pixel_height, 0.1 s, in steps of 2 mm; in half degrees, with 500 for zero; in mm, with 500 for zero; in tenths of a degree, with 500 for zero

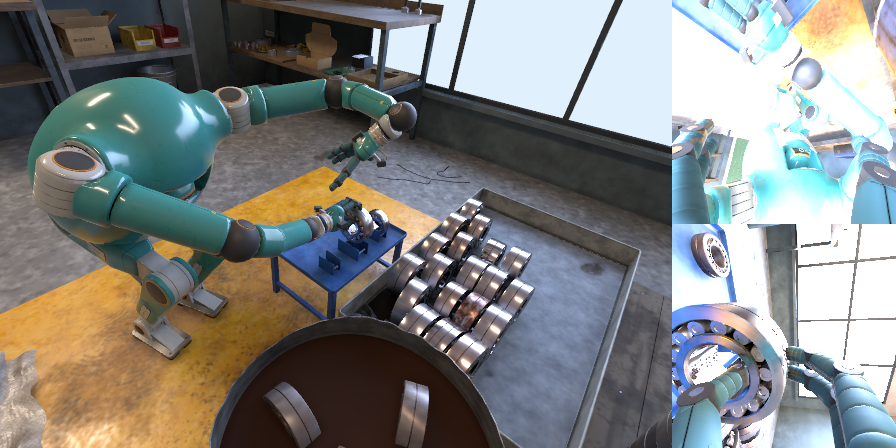R 104 681 997, 68 14 72, 9 -99 11, 28, tips 0 -36 146, 12 9 142, -12 8 143. L 15 474 876, -72 70 -1, 1 0 -100, 126, tips 0 82 141, 12 -81 143, -12 -81 143. Base. Camera 1114, 3 60 80, 100 -5 0

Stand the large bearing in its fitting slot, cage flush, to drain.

R355209216501500499485t500553474i500480489m500479489 L332170320500500500499t500501500i500500500m500500500
